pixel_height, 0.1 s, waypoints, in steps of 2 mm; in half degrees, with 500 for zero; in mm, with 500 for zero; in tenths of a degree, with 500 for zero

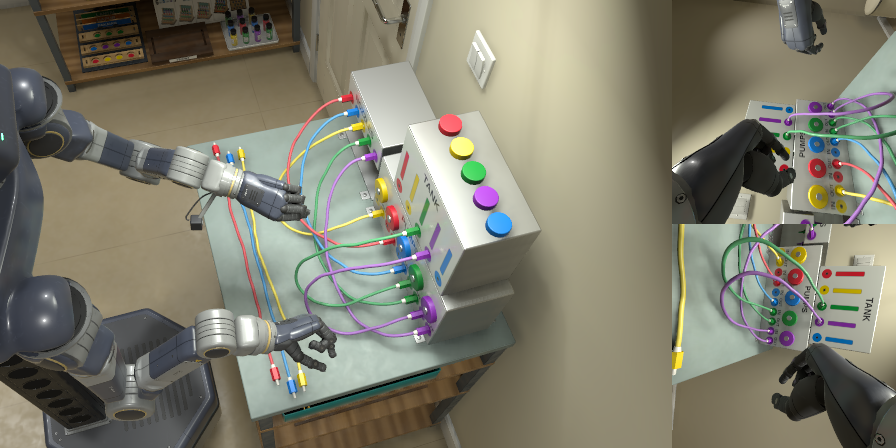R 52 1166 375, 65 62 -45, 58 -1 82, 7, tips 15 31 124, 15 62 125, 6 44 75, -10 40 66, -22 39 60. L -4 1104 666, 72 62 32, -62 36 70, 5, tips 15 -33 124, 15 -61 125, 6 -44 74, -10 -40 66, -22 -39 60. Base. Camera 2194, 5 87 50, 100 -6 0

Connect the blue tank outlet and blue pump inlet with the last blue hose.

R320357511500506501501t500500500i500501500m500500500r500500500l500500500 L292202539498491500503t500502500i500498500m500500500r500500500l500500500 B501500500
